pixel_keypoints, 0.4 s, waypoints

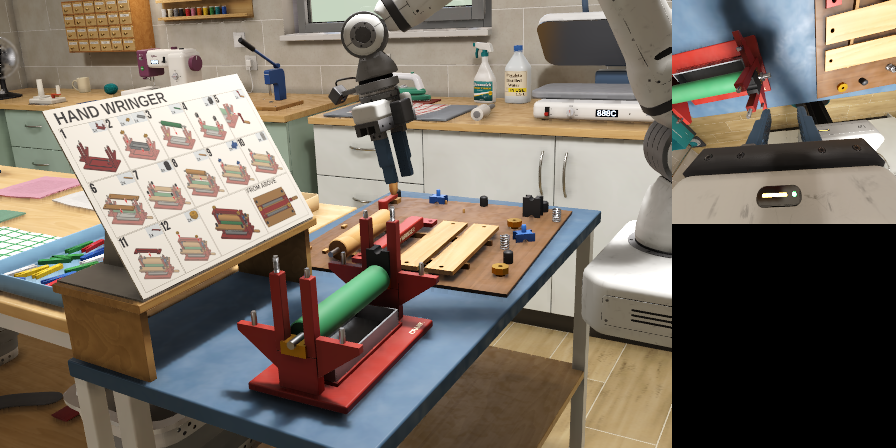R 102 -84 1190, 25 95 18, 59 -30 75, 37. Base. Camera 528, -6 -95 -30

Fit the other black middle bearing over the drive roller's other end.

R584316581584421593612409569 B500500500
